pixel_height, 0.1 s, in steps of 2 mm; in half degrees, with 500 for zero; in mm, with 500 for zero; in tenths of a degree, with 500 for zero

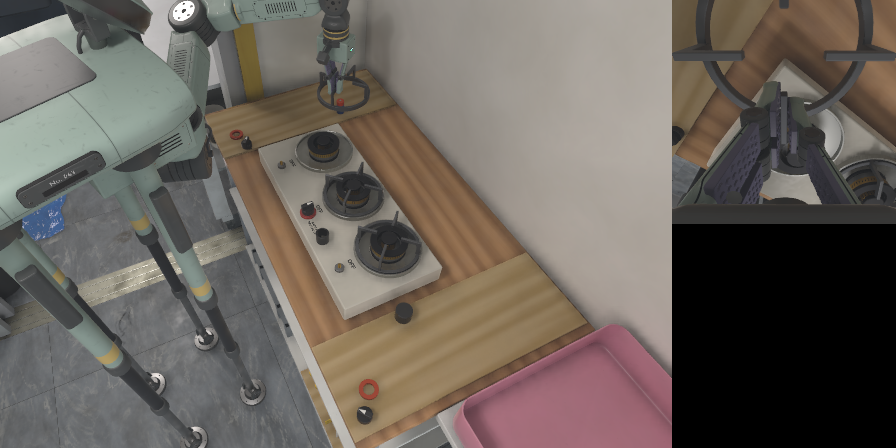R -5 768 1069, 0 100 0, 89 0 -45, 5. Base. Camera 1763, -1 79 61, 100 1 0

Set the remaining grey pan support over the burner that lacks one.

R329097499500496500495 B500500500
